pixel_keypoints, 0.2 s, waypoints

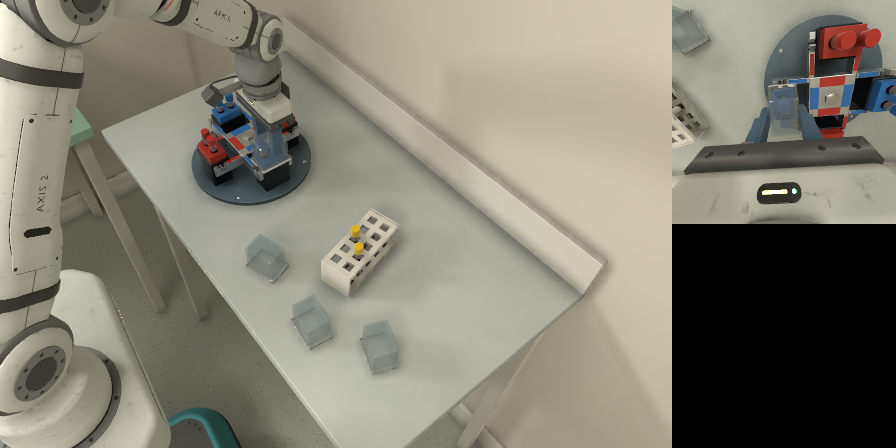R -123 -150 1017, 0 61 79, -61 -63 49, 39. Base. Camera 818, 1 -62 -79

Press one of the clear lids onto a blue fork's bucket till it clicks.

R426298500440388502425365498 B500500500
